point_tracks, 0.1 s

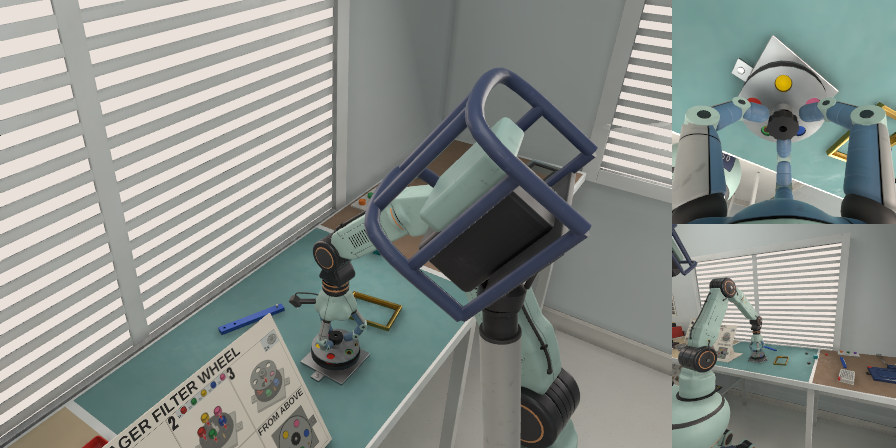R -1 269 1369, 0 85 53, 49 -46 74, 37, tips 0 -27 133, 24 13 133, -23 13 133. Base. Camera 1017, 1 -85 -53
0: (334.6, 298.3, 1.306)
1: (328.3, 346.2, 1.348)
2: (340.4, 331.4, 1.390)
3: (0.000, -0.027, 0.133)
4: (0.024, 0.013, 0.133)
5: (-0.023, 0.013, 0.133)
base: (0.000, 0.000, 0.000)

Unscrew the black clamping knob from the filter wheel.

0: (334.6, 298.2, 1.306)
1: (323.9, 343.0, 1.357)
2: (344.9, 334.5, 1.381)
5: (-0.023, 0.013, 0.132)
